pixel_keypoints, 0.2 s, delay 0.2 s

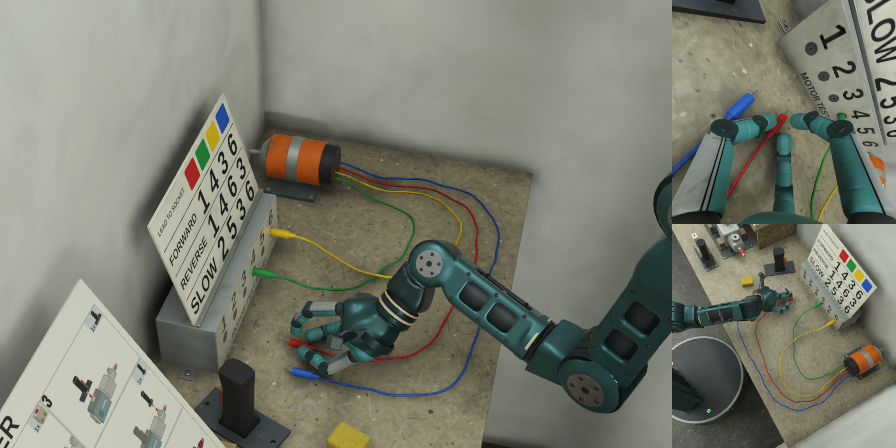R -44 169 1595, -77 21 60, 4 -92 38, 19, tips 0 -19 152, 15 9 152, -15 9 151. Camera 2063, 1 -73 -69

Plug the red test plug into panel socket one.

R533653502469693501470650502t500499500i502501501m498501501
